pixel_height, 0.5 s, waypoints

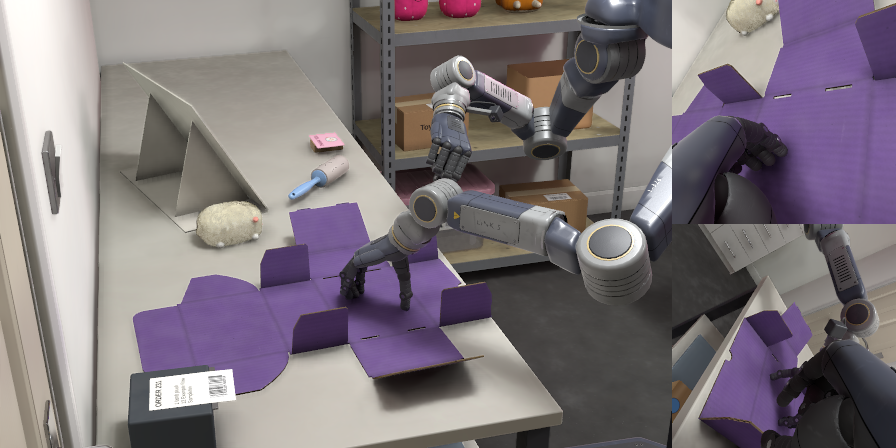R 177 658 1595, -37 89 -27, 23 -19 -95, 13, tips 15 27 124, 15 66 126, 6 43 74, -10 40 66, -22 39 59. L 54 776 1403, -1 100 0, 82 1 -58, 79, tips 15 1 124, 21 -94 125, 4 -93 125, -12 -95 121, -28 -95 107. Base. Camera 792, -1 41 91, 100 3 0

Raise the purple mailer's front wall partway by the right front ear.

R430228064502494502499t499500501i501501500m500500500r500500500l500500500 L381299009499500499501t500500501i500500500m500499501r500500500l500500500 B500500500
